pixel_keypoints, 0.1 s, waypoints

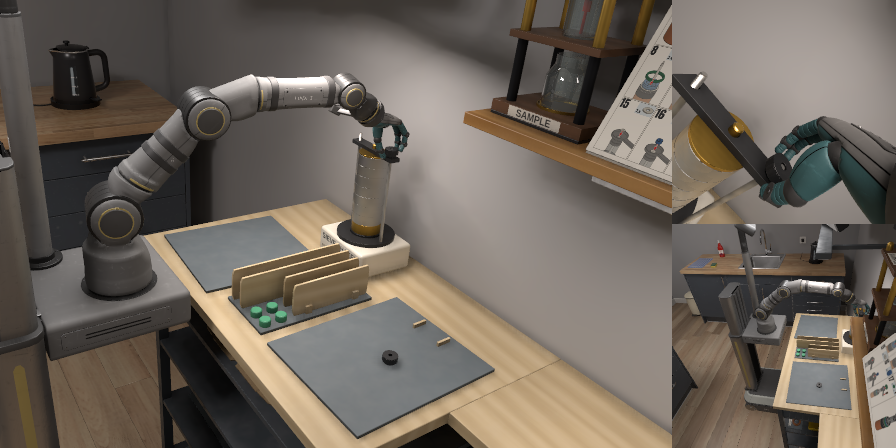R 130 -175 1508, 15 84 53, 79 -42 44, 37, tips 11 14 105, 20 63 105, 5 64 105. Base. Camera 1663, 8 -89 -44

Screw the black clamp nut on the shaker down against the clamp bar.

R548317498549397492559378506t501500500i500501500m500499500 B500500500
